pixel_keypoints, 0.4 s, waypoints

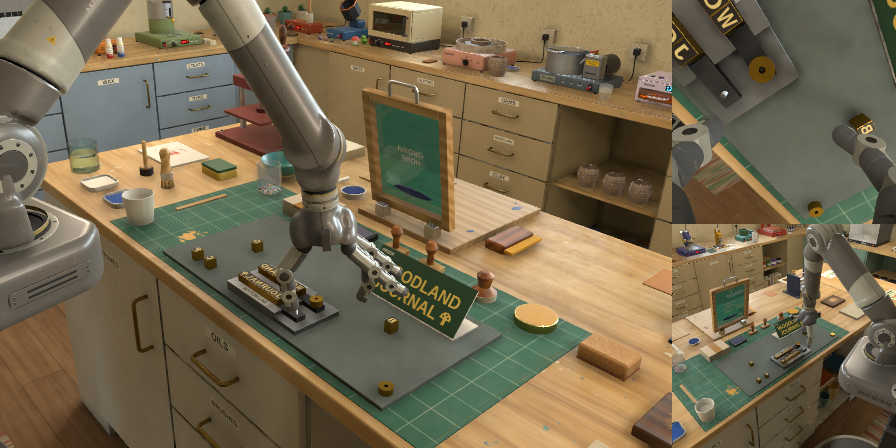R -10 124 1183, 8 90 43, 99 -12 6, 101, tips 0 -68 176, 30 125 157, 0 56 178, -30 122 160. Base. Camera 693, 2 -91 -42

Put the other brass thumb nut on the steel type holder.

R499528470479628469529614474t500515500i500500500m500479483r500503497 B500500500
